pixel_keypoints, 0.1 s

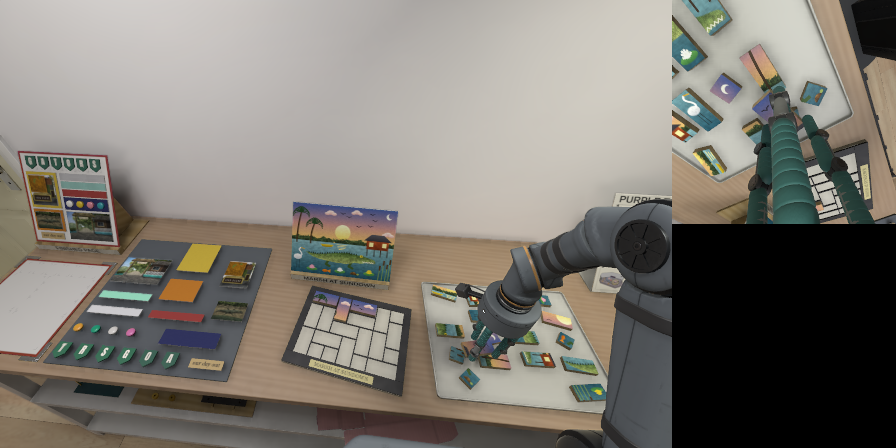R 347 295 718, 1 75 67, 11 66 -74, 49. Base. Camera 776, 0 -74 -67

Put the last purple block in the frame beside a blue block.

R630625533608650523625682538 B500500500
